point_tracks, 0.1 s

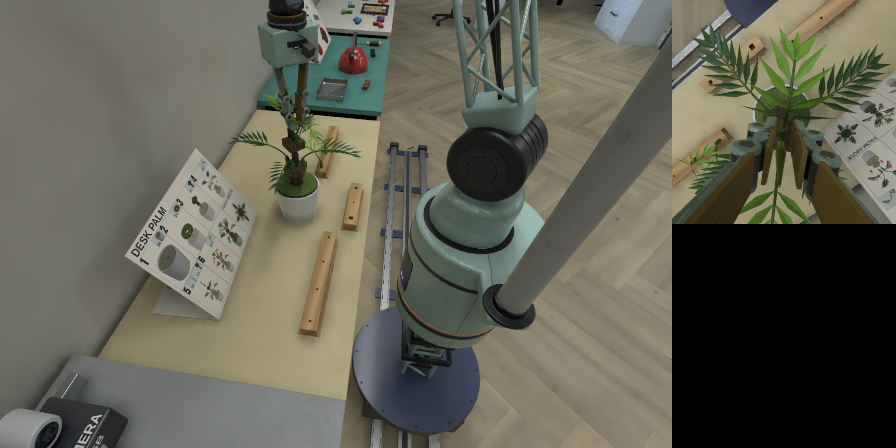R -113 -293 952, -1 70 72, -82 41 -41, 18. Base. Camera 1583, 2 -69 -72
0: (290.9, 75.3, 0.866)
1: (300.4, 116.6, 0.960)
2: (288.6, 120.4, 0.944)
base: (0.000, 0.000, 0.000)

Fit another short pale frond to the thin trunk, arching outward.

0: (290.4, 71.4, 0.859)
1: (300.2, 113.4, 0.953)
2: (288.4, 117.2, 0.937)
